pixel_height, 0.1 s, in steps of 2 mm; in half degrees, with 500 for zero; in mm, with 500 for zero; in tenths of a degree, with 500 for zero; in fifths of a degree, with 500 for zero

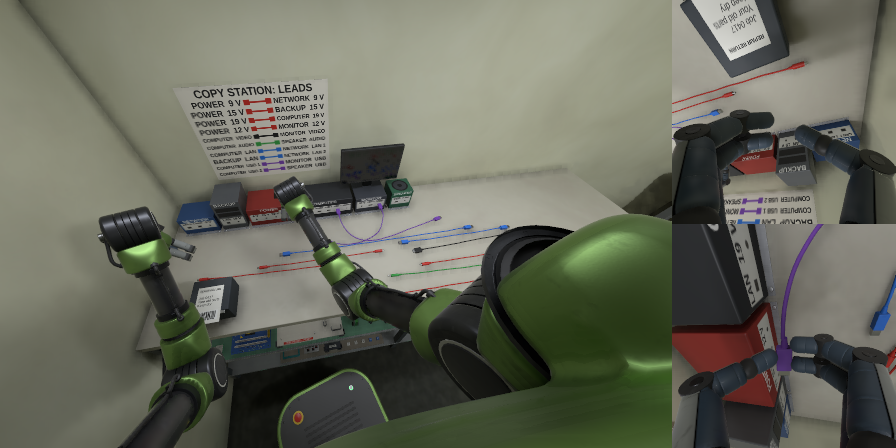R -197 652 602, -22 96 16, 14 19 -97, 11, tips 0 -15 129, 12 14 130, -12 14 131. L -446 554 353, 8 96 29, -97 0 26, 20, tips 0 19 129, 12 -18 130, -12 -18 130. Base. Head -24 50. Camera 1601, 0 77 64, 100 0 0

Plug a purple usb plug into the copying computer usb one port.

R295204478513494488489t500503498i500497498m500497498 L182252523t500500500i500499500m500500500 B500500500
